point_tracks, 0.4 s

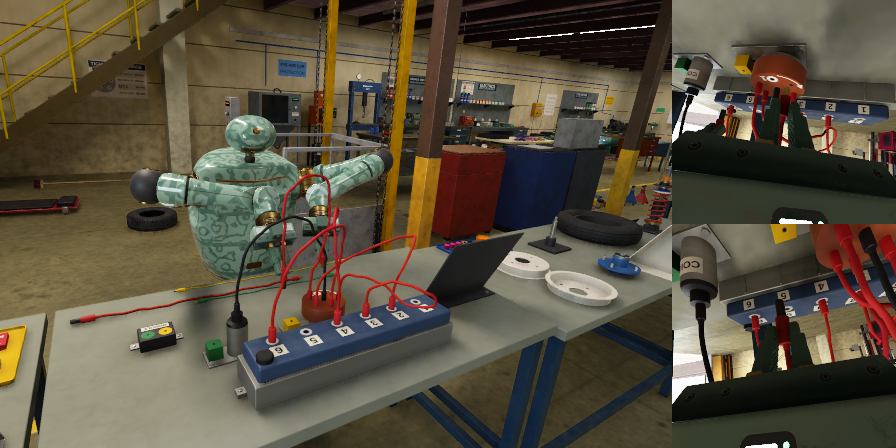R -136 117 1016, 32 87 -37, 87 -11 49, 15. L -41 96 1197, 7 90 -44, 98 1 17, 11. Base. Camera 627, 6 -95 -31
0: (269.8, 227.5, 1.061)
1: (275.3, 269.9, 1.007)
2: (288.3, 267.6, 1.024)
10: (319.3, 219.2, 1.249)
11: (326.6, 254.8, 1.199)
12: (316.3, 254.9, 1.194)
base: (0.000, 0.000, 0.000)

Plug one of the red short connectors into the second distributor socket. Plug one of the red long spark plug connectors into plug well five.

0: (277.6, 237.0, 1.023)
1: (286.5, 281.0, 0.973)
2: (294.2, 279.6, 0.983)
10: (322.5, 225.1, 1.227)
11: (328.2, 261.6, 1.175)
12: (321.4, 261.6, 1.172)
